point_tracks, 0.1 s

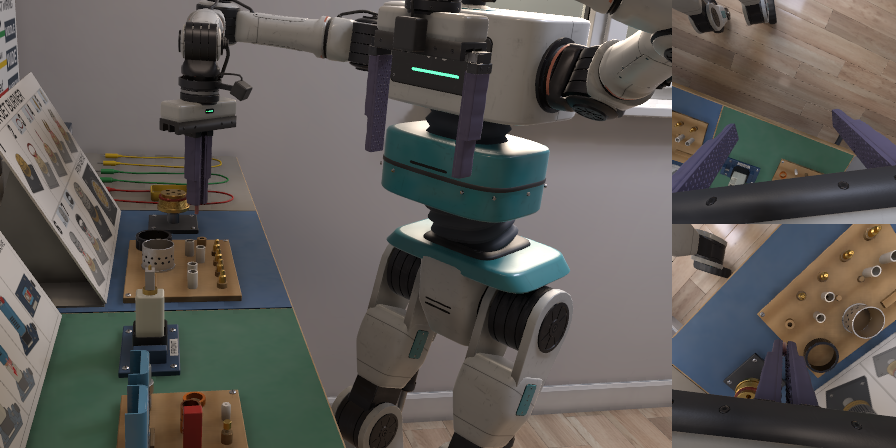R -238 -47 1284, -8 95 31, -61 20 -77, 6. L 96 -85 901, -8 94 32, 68 28 -67, 128. Base. Camera 1323, 8 -95 -32
0: (198.0, 126.5, 1.246)
1: (201.7, 194.4, 1.294)
2: (190.5, 197.0, 1.274)
10: (426.8, 50.9, 0.863)
11: (464.5, 166.8, 0.852)
12: (371.2, 139.7, 0.951)
base: (0.000, 0.000, 0.000)

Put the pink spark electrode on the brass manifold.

0: (187.3, 110.6, 1.278)
1: (190.7, 177.6, 1.324)
2: (182.0, 179.4, 1.308)
10: (426.6, 50.7, 0.863)
11: (464.3, 166.6, 0.852)
12: (371.1, 139.6, 0.951)
